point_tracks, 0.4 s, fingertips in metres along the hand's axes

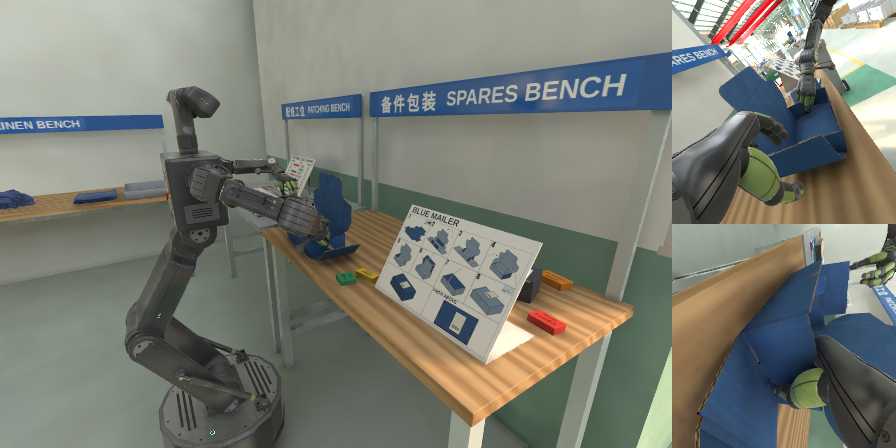R -24 100 1363, 56 60 57, -51 -29 81, 0, tips 16 41 124, 22 53 125, 6 53 125, -10 43 56, -22 42 50. L -230 -128 1610, 25 97 0, -60 16 79, 62, tips 15 -8 124, 24 -86 126, 7 -85 126, -10 -40 66, -21 -39 60. Base. Camera 543, -3 -95 -31
0: (312.0, 230.1, 1.295)
1: (330.5, 247.8, 1.355)
2: (328.1, 246.1, 1.372)
3 thumb: (0.016, 0.041, 0.124)
4 index: (0.022, 0.053, 0.125)
5 middle: (0.006, 0.053, 0.125)
6 ring: (-0.010, 0.043, 0.056)
7 little: (-0.022, 0.042, 0.050)
10: (282.3, 173.4, 1.611)
11: (284.4, 198.8, 1.643)
12: (292.5, 195.1, 1.578)
13 thumb: (0.015, -0.008, 0.124)
14 index: (0.024, -0.086, 0.126)
15 middle: (0.007, -0.085, 0.126)
16 ring: (-0.010, -0.040, 0.066)
17 little: (-0.021, -0.039, 0.060)
base: (0.000, 0.000, 0.000)

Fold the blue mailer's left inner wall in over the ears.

0: (312.2, 231.6, 1.295)
1: (330.8, 249.4, 1.355)
2: (328.4, 247.6, 1.372)
3 thumb: (0.024, 0.075, 0.105)
4 index: (0.020, 0.040, 0.118)
5 middle: (0.004, 0.037, 0.115)
6 ring: (-0.010, 0.042, 0.056)
7 little: (-0.021, 0.041, 0.051)
10: (283.8, 174.0, 1.661)
11: (286.7, 198.8, 1.685)
12: (291.4, 194.4, 1.612)
13 thumb: (0.015, -0.008, 0.125)
